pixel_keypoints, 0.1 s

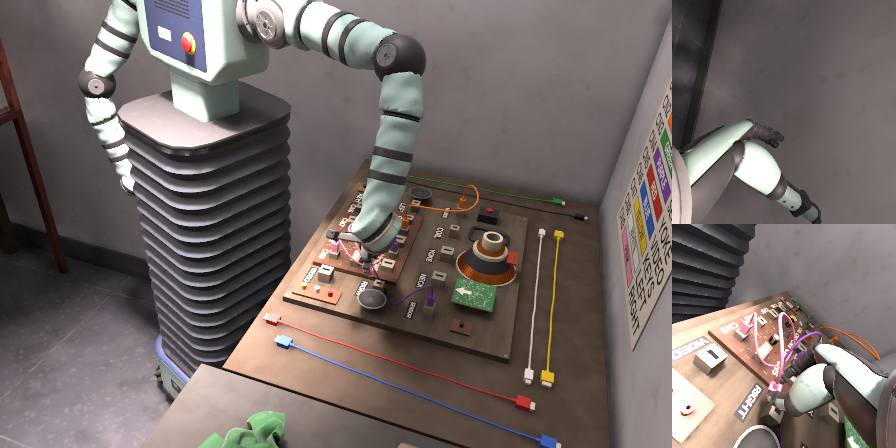R 68 87 1175, -14 79 59, 34 -53 78, 2, tips 13 29 104, 15 48 106, 5 38 53. L -494 -220 1757, 65 -65 39, 29 -25 -92, 81, tips 13 10 103, 18 -89 104, 3 -90 105. Base. Camera 1613, 4 -82 -56

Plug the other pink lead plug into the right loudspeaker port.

R542493500530564502533557498t502512496i501486494 L313429500t500500500i500500500m500500500 B500500500
